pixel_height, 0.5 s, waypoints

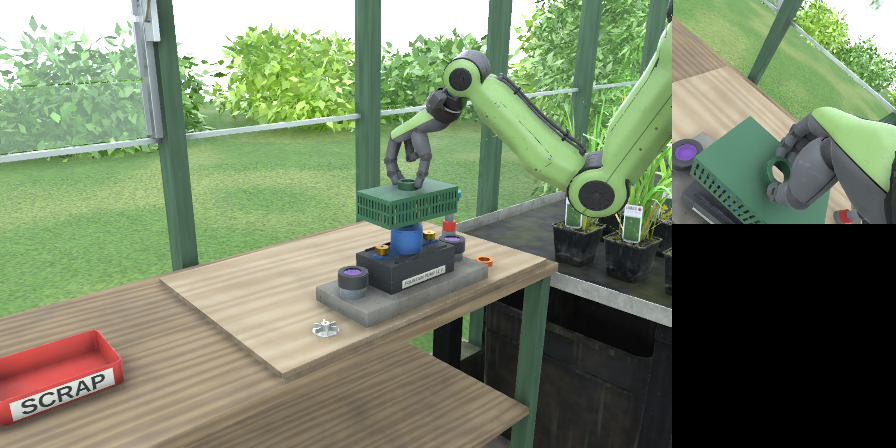R 133 247 1038, 0 100 0, -72 0 70, 32, tips 16 24 124, 24 71 125, 6 70 125, -10 43 56. Base. Camera 486, -1 31 95, 100 2 0

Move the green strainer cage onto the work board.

R388156274500498500485t501526491i498486496m500485495r500500500 B500500500
